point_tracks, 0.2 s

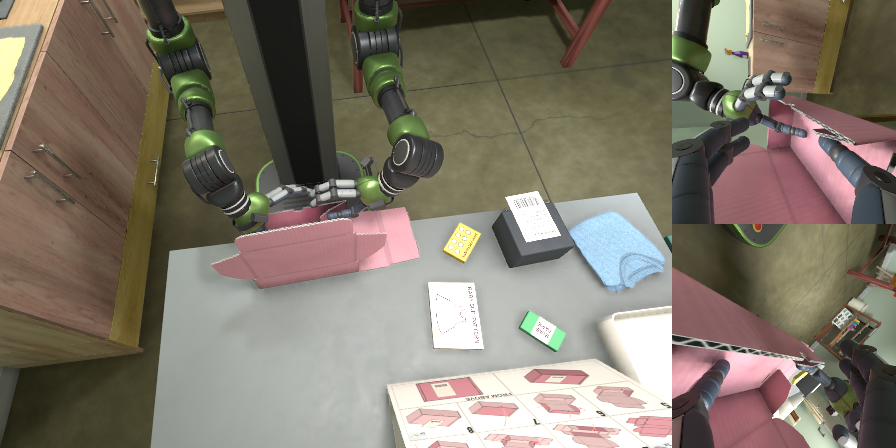R -89 -11 868, 75 10 65, 27 -95 -16, 120, tips 0 -69 145, 12 68 146, -12 68 147. L -24 -36 834, -91 29 30, 39 38 84, 75, tips 0 47 146, 12 -45 146, -12 -45 147. Base. Camera 819, -5 -46 -89
0: (249.3, 211.9, 0.790)
1: (288.7, 246.6, 0.879)
2: (303.9, 188.8, 0.857)
3: (0.000, -0.069, 0.145)
4: (0.012, 0.068, 0.146)
5: (-0.012, 0.068, 0.147)
10: (375.2, 189.7, 0.798)
11: (332.6, 215.0, 0.874)
12: (314.7, 197.3, 0.794)
13: (0.000, 0.047, 0.146)
14: (0.012, -0.045, 0.146)
15: (-0.012, -0.045, 0.147)
base: (0.000, 0.000, 0.000)

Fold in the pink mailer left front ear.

0: (250.6, 216.2, 0.804)
1: (289.3, 248.1, 0.900)
2: (304.3, 189.5, 0.866)
3: (0.000, -0.087, 0.137)
10: (385.5, 192.6, 0.761)
11: (339.9, 218.6, 0.836)
12: (322.1, 200.6, 0.757)
13: (0.000, 0.046, 0.146)
14: (0.012, -0.046, 0.146)
